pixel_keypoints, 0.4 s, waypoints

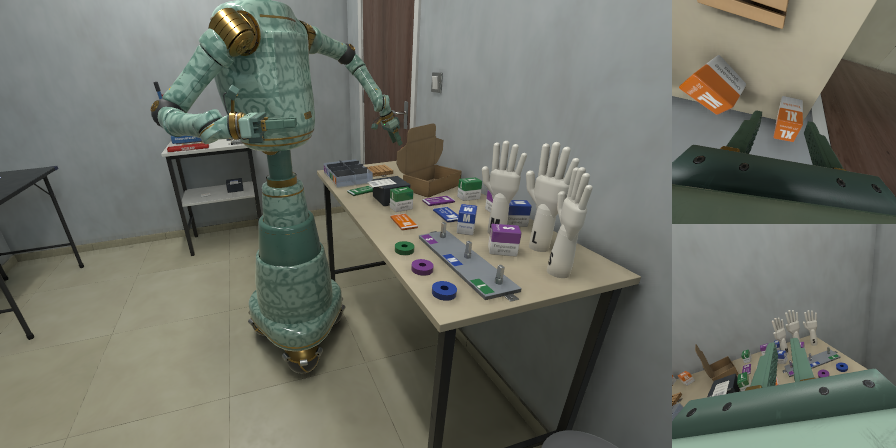R -114 -260 911, 100 -5 -3, -1 42 -91, 20. L 307 -417 1797, 43 76 48, -28 -39 88, 60. Base. Camera 525, -5 -90 -43

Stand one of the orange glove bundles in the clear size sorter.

R409351500 L562347516568374519576378512 B500500500
